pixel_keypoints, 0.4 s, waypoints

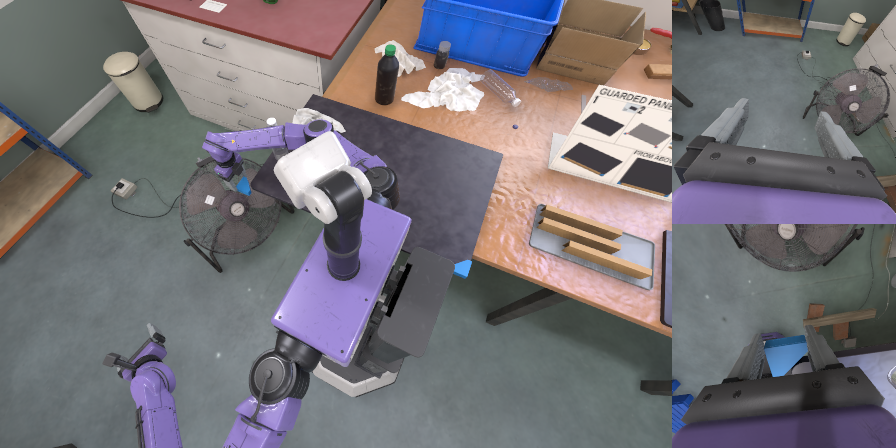R -376 -164 1193, 4 44 89, 43 -81 39, 57. L -561 339 881, -65 -19 74, 60 -73 34, 94. Base. Camera 1823, -4 -44 -90

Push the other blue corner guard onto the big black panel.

R394405501400443503409424499 B500500500
